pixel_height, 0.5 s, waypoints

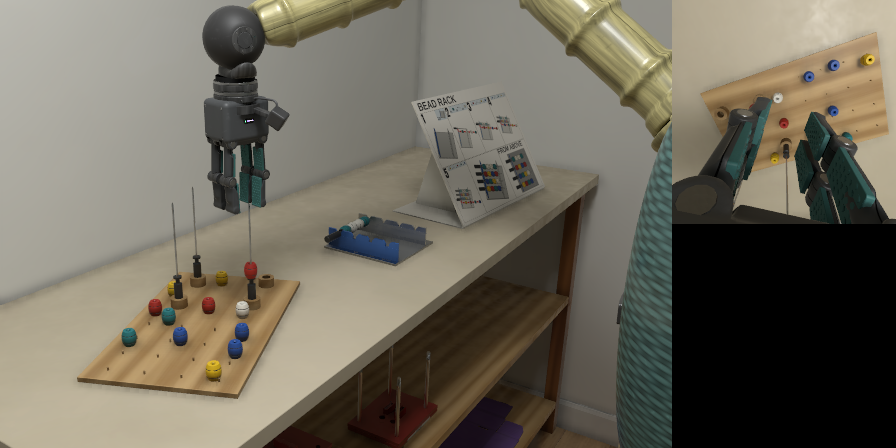R -142 322 1054, 0 100 0, -71 0 -71, 36. Base. Camera 541, 0 33 94, 100 -1 0

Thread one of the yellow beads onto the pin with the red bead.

R210313106500500500500 B500500500
